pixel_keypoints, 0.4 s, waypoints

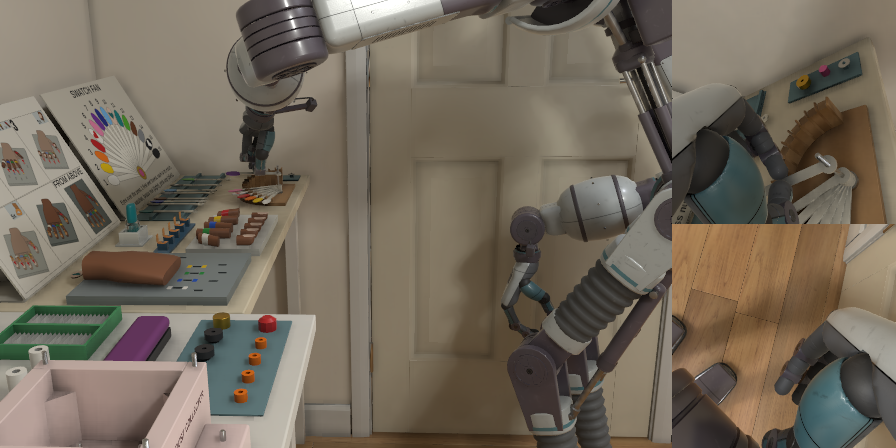R 500 250 1807, 60 80 -2, -71 54 46, 37, tips 21 29 153, 30 87 155, 6 87 154. L -186 -113 1716, -11 95 28, 36 30 -88, 0, tips 24 -46 133, 27 -69 135, 9 -54 86. Base. Camera 1204, -2 -96 -28

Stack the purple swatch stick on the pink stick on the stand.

R674593500712644501695659499t500500500i500500499m500500500 L423359503421438501418434505t500499499i501501499m500500500 B500500500
